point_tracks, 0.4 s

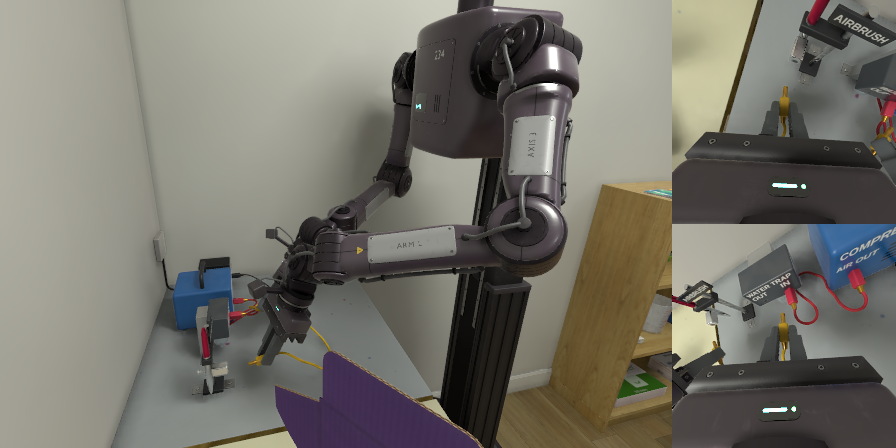R -171 189 839, -60 80 -3, -7 -1 100, 13. L -137 257 697, -43 88 19, -47 -40 78, 13. Base. Camera 1371, 2 -94 -34
0: (293.4, 262.3, 0.843)
1: (261.8, 304.7, 0.823)
2: (263.7, 301.4, 0.855)
10: (290.3, 302.7, 0.674)
11: (262.6, 348.1, 0.710)
12: (267.9, 359.7, 0.684)
base: (0.000, 0.000, 0.000)

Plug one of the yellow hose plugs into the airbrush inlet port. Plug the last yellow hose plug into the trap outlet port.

0: (276.7, 273.6, 0.839)
1: (251.9, 321.4, 0.804)
2: (251.8, 320.2, 0.823)
10: (282.7, 311.2, 0.649)
11: (256.9, 353.2, 0.697)
12: (257.6, 361.5, 0.680)
